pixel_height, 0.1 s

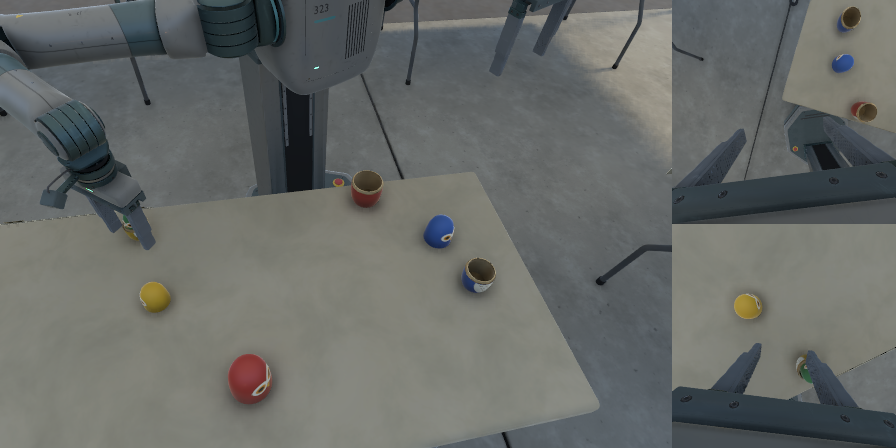R -367 689 488, 0 100 1, -89 0 45, 74. L 399 464 797, 0 100 0, -81 0 -59, 128. Base. Camera 790, 4 79 61, 100 -5 0

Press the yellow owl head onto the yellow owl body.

R138261095500500500500 L518056326500500500500 B500500500
